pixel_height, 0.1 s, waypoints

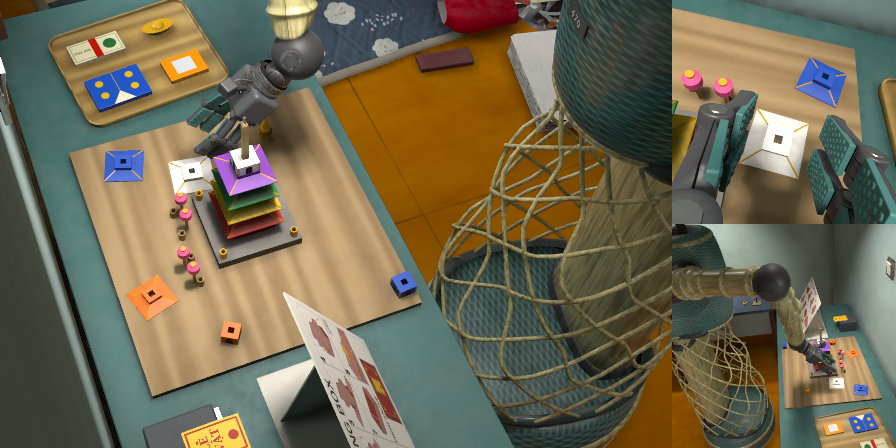R -134 1348 1067, -65 73 -19, -27 1 96, 53. Camera 1478, 6 83 55, 100 -7 0

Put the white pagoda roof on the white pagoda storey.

R191150089500500500500
